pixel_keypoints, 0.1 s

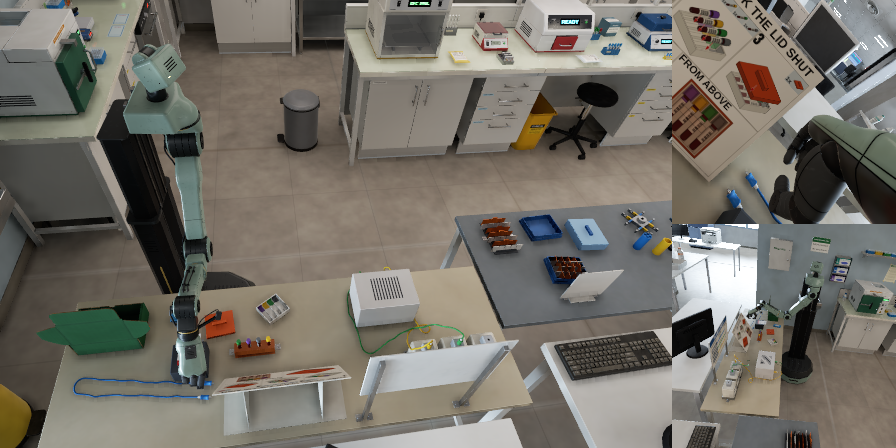R -457 503 1424, -19 68 71, 27 73 -63, 9, tips 22 36 129, 24 77 130, 8 52 89, -13 48 80. Base. Camera 1571, 6 -66 -75

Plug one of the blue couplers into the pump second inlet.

R351720494358733500359751495t500500500i500500500m499500500r500500500 B500500500
